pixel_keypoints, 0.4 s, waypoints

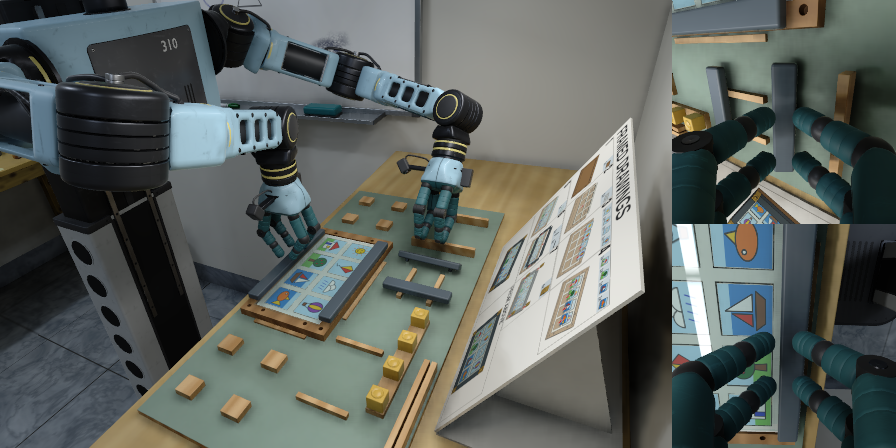R -80 40 798, 9 86 50, -90 -15 41, 11, tips 18 -14 131, 19 14 131, -19 14 131, -19 -14 131. L 172 16 799, -21 98 2, 46 8 88, 11, tips 19 13 132, 19 -14 131, -19 -14 131, -19 14 131. Base. Camera 492, -9 -86 -50

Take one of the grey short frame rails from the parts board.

R501439430517533446496538424t500500500i500500500m500500500r500500500 L608415501596513498592511504i500500500m500499500r500500499 B500500500
